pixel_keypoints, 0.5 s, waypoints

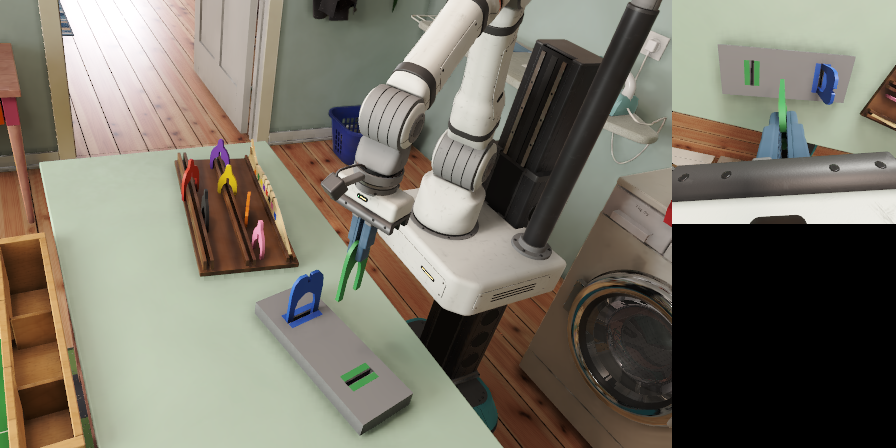R 34 40 862, -17 80 58, -74 -49 46, 6. Camera 770, 16 -80 -58

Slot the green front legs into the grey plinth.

R555555507542650507533637506
